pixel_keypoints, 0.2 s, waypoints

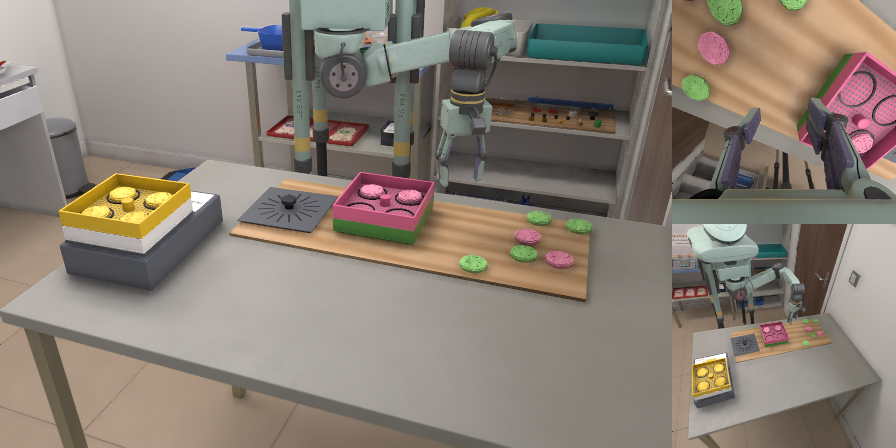R 250 -102 1257, 1 87 49, -99 7 -10, 60. Base. Camera 656, -2 -87 -49

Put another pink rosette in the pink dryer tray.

R651356492665441488624442496 B500500500
